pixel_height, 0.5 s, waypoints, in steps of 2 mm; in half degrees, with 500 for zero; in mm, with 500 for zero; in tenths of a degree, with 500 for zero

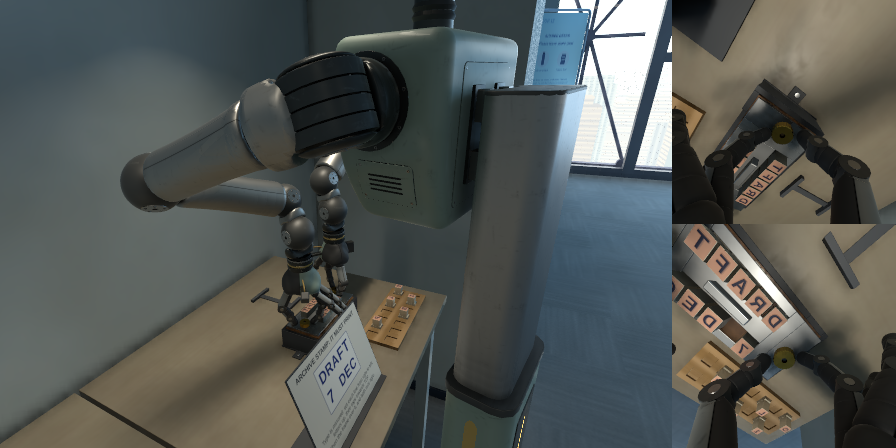R -15 558 916, 1 100 0, -43 0 90, 29, tips 0 -24 145, 23 102 129, 0 22 147, -23 100 131. L -94 558 768, 0 100 0, -99 0 -11, 29, tips 0 24 145, 23 -102 129, 0 -23 147, -23 -102 129. Base. Camera 1423, -1 37 93, 100 3 0

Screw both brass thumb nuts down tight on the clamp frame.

R335286433500527500479t500508498i500499501m500489497r500500500 L303318432500529500491t500496500i500501501m500506498r500501501
